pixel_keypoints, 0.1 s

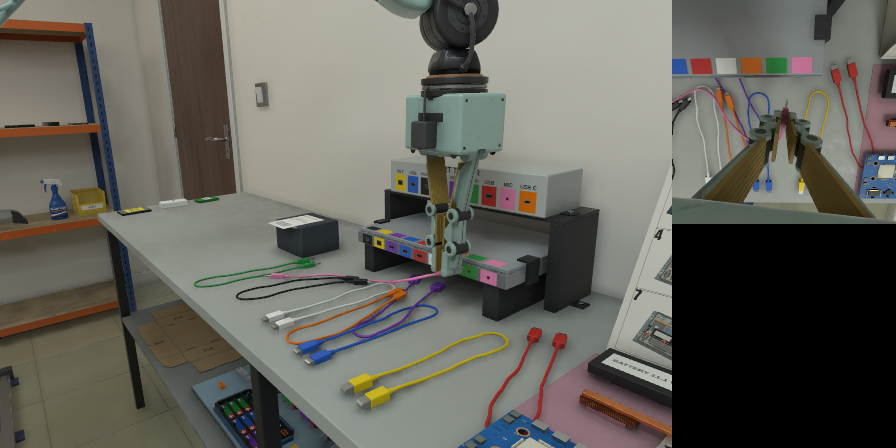R 168 52 699, 2 97 25, 47 22 -86, 9. Camera 343, -4 -97 -25

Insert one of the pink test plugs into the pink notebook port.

R628447484620563478631568490
